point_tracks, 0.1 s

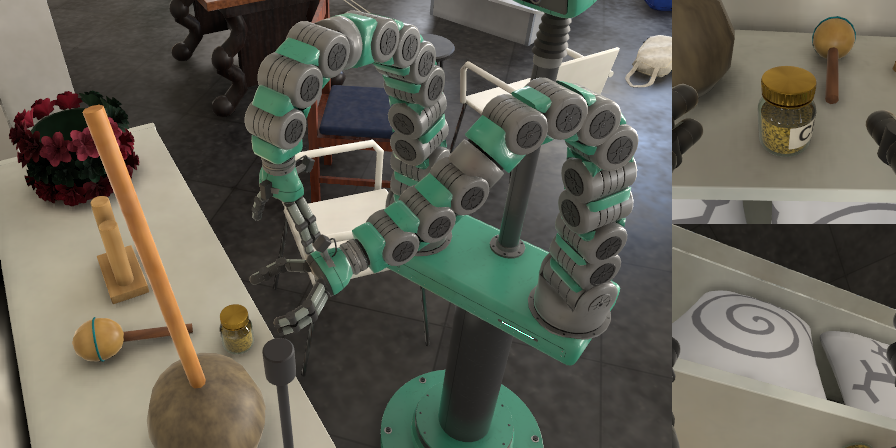R -101 9 1256, 1 76 64, 77 41 -49, 126, tips 0 -75 146, 12 74 147, -12 74 147. L -111 131 1101, -87 45 -18, -44 -57 69, 103, tips 0 61 146, 12 -60 146, -12 -60 146. Camera 889, -1 -76 -64
0: (279.2, 178.0, 1.178)
1: (256.8, 212.9, 1.292)
2: (311.4, 243.5, 1.220)
3: (0.000, -0.075, 0.146)
4: (0.012, 0.074, 0.147)
5: (-0.012, 0.074, 0.147)
10: (331.4, 267.0, 1.123)
11: (257.1, 276.7, 1.143)
12: (283.8, 323.9, 1.058)
13: (0.000, 0.061, 0.146)
14: (0.012, -0.060, 0.146)
15: (-0.012, -0.060, 0.146)

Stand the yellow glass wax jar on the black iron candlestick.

10: (331.4, 267.9, 1.123)
11: (257.2, 277.7, 1.143)
12: (283.7, 324.6, 1.058)
13: (0.000, 0.060, 0.146)
14: (0.012, -0.059, 0.146)
15: (-0.012, -0.059, 0.146)
